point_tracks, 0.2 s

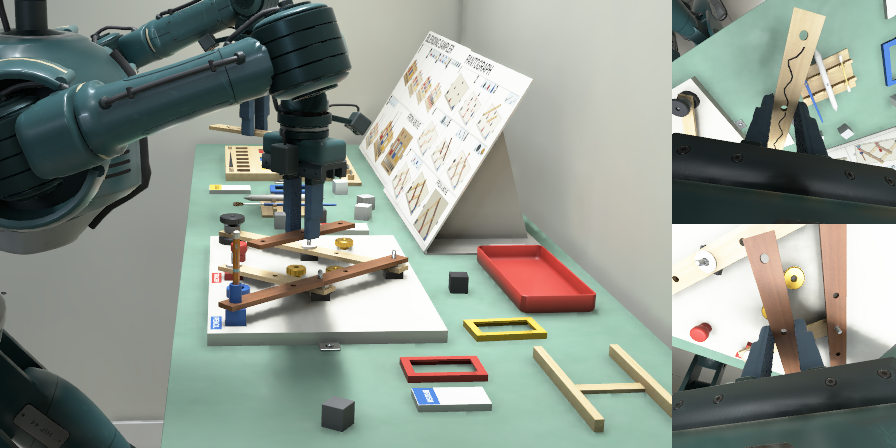R -44 4 1468, -2 97 24, 72 18 -67, 24. L -133 -158 1827, -2 97 25, 56 -20 81, 25. Base. Camera 442, 2 -97 -25
0: (303.2, 135.7, 1.439)
1: (289.9, 223.1, 1.483)
2: (313.5, 229.5, 1.453)
10: (253.9, 51.9, 1.797)
11: (262.0, 124.2, 1.845)
12: (245.1, 127.7, 1.809)
base: (0.000, 0.000, 0.000)

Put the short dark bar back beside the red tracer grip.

0: (281.2, 130.8, 1.479)
1: (270.3, 216.3, 1.522)
2: (289.8, 221.7, 1.496)
10: (253.9, 51.9, 1.797)
11: (260.9, 124.4, 1.843)
12: (246.2, 127.4, 1.811)
